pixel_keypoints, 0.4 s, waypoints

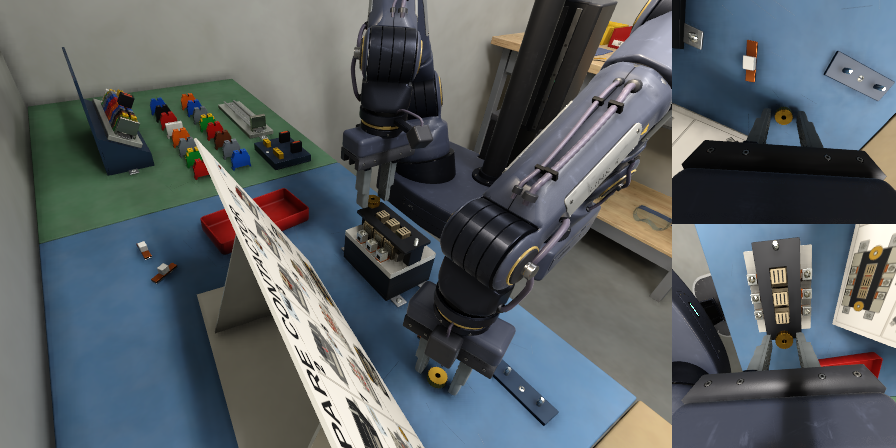R 63 -48 651, -4 79 61, -84 31 -45, 34. L 135 194 507, -5 79 61, 78 41 -47, 37. Camera 479, 5 -79 -61

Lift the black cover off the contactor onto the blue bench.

R544356500546452494526460506
